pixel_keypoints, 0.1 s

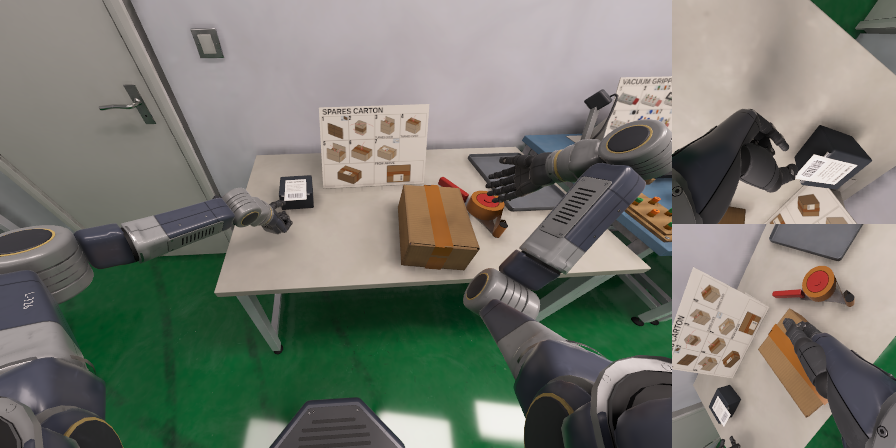R 335 -123 558, -83 -6 55, 55 10 83, 29, tips 56 104 74, 27 143 96, 5 154 102, -18 145 97, -40 123 85. L -171 -48 766, 31 -50 81, 8 -84 -54, 11, tips 15 -28 124, 15 -65 125, 6 -44 74, -10 -40 66, -21 -39 59. Base. Head -3 47. Camera 1380, 0 -68 -73

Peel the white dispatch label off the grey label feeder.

R708415499641415494642425504t500501500i500500500m500500500r500499501l500500500 L427503512448470514448479507t500498500i500501500m500500500l500500500 B500500500
